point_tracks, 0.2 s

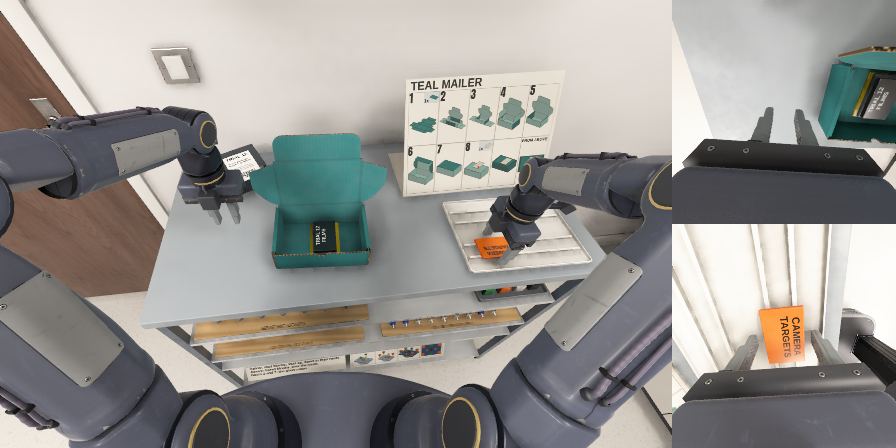R 386 52 731, 0 62 79, 9 78 -61, 76. L -239 -13 662, 0 61 79, 100 -4 3, 30. Base. Head 0 52. Camera 1493, 0 -61 -79
0: (518.2, 212.7, 0.637)
1: (486.7, 228.8, 0.761)
2: (503.1, 261.7, 0.701)
10: (208.0, 176.7, 0.567)
11: (237.7, 216.5, 0.663)
12: (214.7, 217.4, 0.661)
base: (0.000, 0.000, 0.000)
head: (-0.001, 0.908)

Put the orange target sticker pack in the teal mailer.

0: (518.5, 212.6, 0.637)
1: (488.8, 232.7, 0.753)
2: (501.0, 257.1, 0.709)
head: (-0.003, 0.908)
